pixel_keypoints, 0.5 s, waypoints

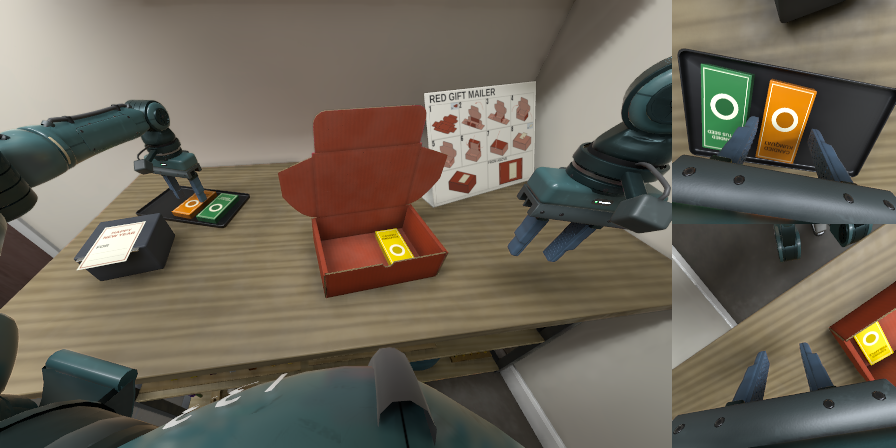R 301 38 339, -1 73 68, -98 -15 15, 40. L -407 -80 626, 1 74 68, -97 -16 18, 64. Base. Head 12 42. Camera 401, 0 -74 -67

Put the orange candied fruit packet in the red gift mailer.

L337405524345461521370467520 E500500
